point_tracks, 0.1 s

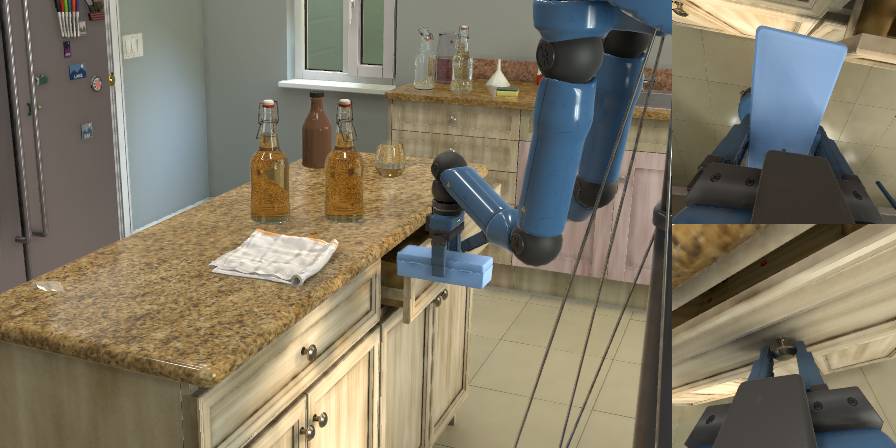R 360 60 2568, -81 43 39, 44 0 90, 34. L 247 92 2100, 0 96 29, 45 -26 86, 82. Base. Camera 1579, 0 -96 -29
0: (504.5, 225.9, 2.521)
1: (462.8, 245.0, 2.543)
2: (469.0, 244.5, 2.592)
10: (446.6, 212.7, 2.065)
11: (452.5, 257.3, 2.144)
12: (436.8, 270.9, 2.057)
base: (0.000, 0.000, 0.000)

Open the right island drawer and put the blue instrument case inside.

0: (511.1, 226.7, 2.512)
1: (471.1, 245.7, 2.550)
2: (473.3, 245.5, 2.568)
10: (446.9, 212.3, 2.064)
11: (452.0, 257.6, 2.139)
12: (437.8, 269.9, 2.060)
